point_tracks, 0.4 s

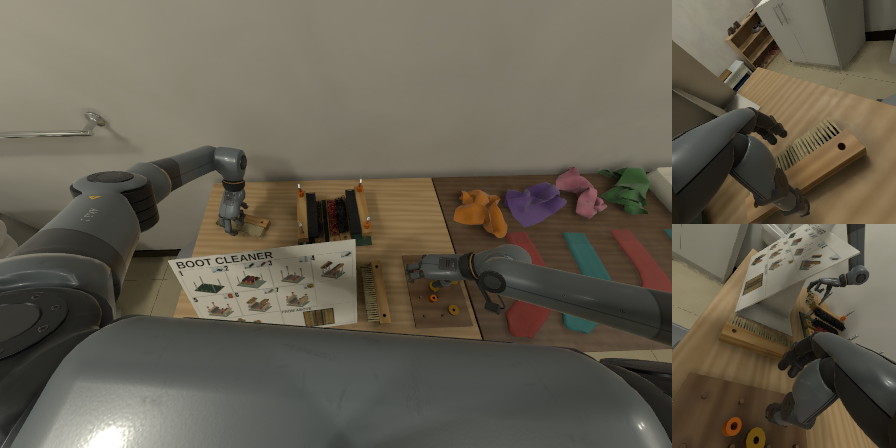R 254 163 654, -1 49 87, -95 -28 15, 49, tips 16 14 124, 27 80 125, 6 80 125, -13 41 67. L -347 -20 811, 3 41 91, 28 -88 39, 86, tips 17 5 124, 28 -98 125, 6 -98 125, -13 -40 67. Base. Head 4 60. Camera 741, 0 -50 -87
0: (440.3, 266.3, 0.549)
1: (435.4, 283.5, 0.649)
2: (411.2, 275.9, 0.659)
3: (0.016, 0.014, 0.124)
4: (0.027, 0.080, 0.125)
5: (0.006, 0.080, 0.125)
6: (-0.013, 0.041, 0.067)
10: (221.3, 200.5, 0.702)
11: (244.2, 204.9, 0.832)
12: (230.9, 230.8, 0.790)
13: (0.017, 0.005, 0.124)
14: (0.028, -0.098, 0.125)
15: (0.006, -0.098, 0.125)
16: (-0.013, -0.040, 0.067)
base: (0.000, 0.000, 0.000)
head: (0.070, 1.048)

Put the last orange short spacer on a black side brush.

0: (454.5, 284.2, 0.563)
1: (448.0, 298.5, 0.662)
2: (424.1, 291.2, 0.673)
3: (0.016, 0.013, 0.123)
4: (0.026, 0.080, 0.125)
10: (221.3, 200.6, 0.702)
11: (244.2, 204.8, 0.832)
12: (230.9, 230.9, 0.790)
13: (0.016, 0.005, 0.124)
15: (0.006, -0.099, 0.125)
16: (-0.013, -0.040, 0.066)
